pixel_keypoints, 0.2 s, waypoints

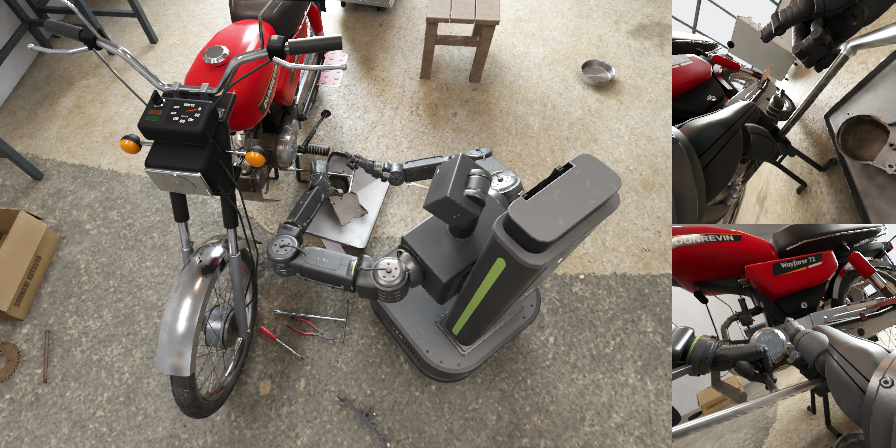R 23 -199 1551, -91 42 -1, -42 -91 -3, 0, tips 45 84 65, 20 39 47, 4 38 45, -15 27 44, -26 36 45. L -59 -186 1582, -18 14 97, -14 98 -17, 0, tips 9 -45 100, 17 -28 98, 5 -40 52, -8 -36 47, -18 -35 43. Base. Camera 1551, -7 -47 -88

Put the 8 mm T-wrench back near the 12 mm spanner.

R535396496506421496504414495t501500500i499501499m500503499r505511495l501503498 L487408495483425495484418495t512464469i508528470m500502501r500500500l500500500 B500500499
